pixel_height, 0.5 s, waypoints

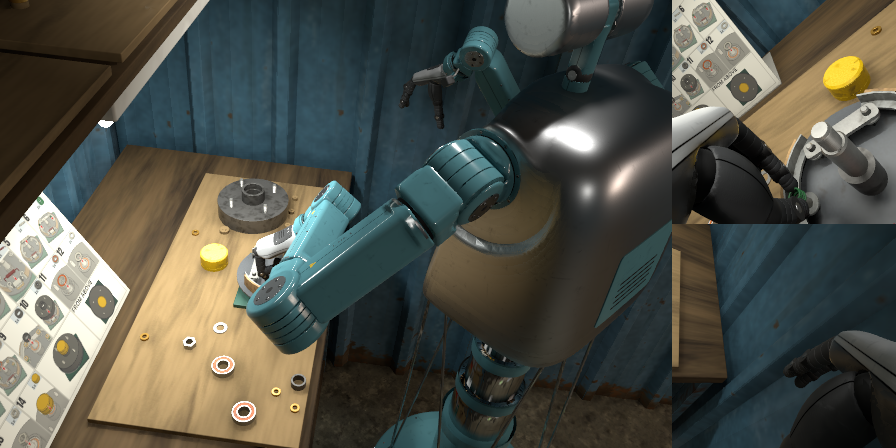R 253 709 1299, 0 100 0, -65 0 76, 96, tips 15 -12 123, 21 106 124, 4 106 125. L -56 873 894, 0 100 0, 100 0 7, 1, tips 15 -36 124, 16 -60 126, 6 -44 66. Base. Camera 962, 5 63 77, 100 -7 0

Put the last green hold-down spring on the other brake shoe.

R421112253 L274280079500500500499t501495498i501506498m500500500 B500500500
